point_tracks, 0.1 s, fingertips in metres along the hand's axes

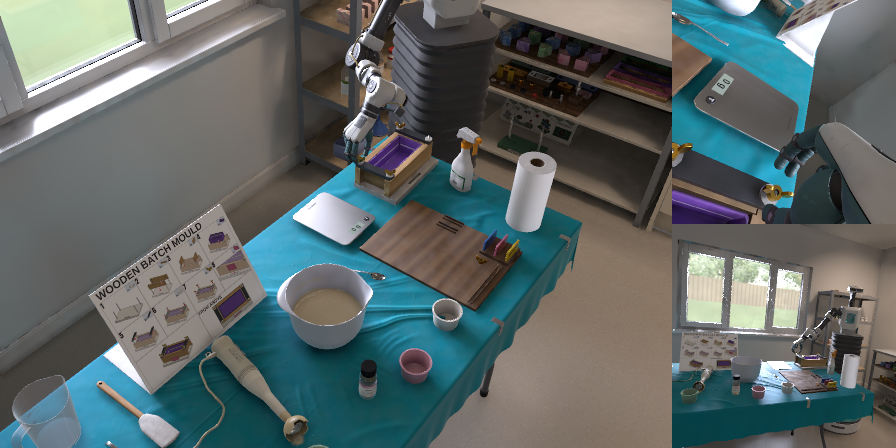R 78 -221 2196, 1 74 67, -71 48 -52, 37, tips 15 20 125, 24 72 125, 7 72 125, -10 41 62, -22 40 56. Base. Camera 1434, 0 -74 -67
0: (359.5, 124.3, 2.116)
1: (364.9, 151.6, 2.211)
2: (352.9, 158.9, 2.181)
3 thumb: (0.015, 0.020, 0.125)
4 index: (0.024, 0.072, 0.125)
5 middle: (0.007, 0.072, 0.125)
6 ring: (-0.010, 0.041, 0.062)
7 little: (-0.022, 0.040, 0.056)
base: (0.000, 0.000, 0.000)

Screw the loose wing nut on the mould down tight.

0: (359.9, 126.0, 2.106)
1: (364.8, 153.3, 2.202)
2: (353.2, 160.8, 2.171)
3 thumb: (0.015, 0.021, 0.125)
4 index: (0.024, 0.073, 0.125)
5 middle: (0.007, 0.073, 0.125)
6 ring: (-0.010, 0.041, 0.063)
7 little: (-0.022, 0.040, 0.058)
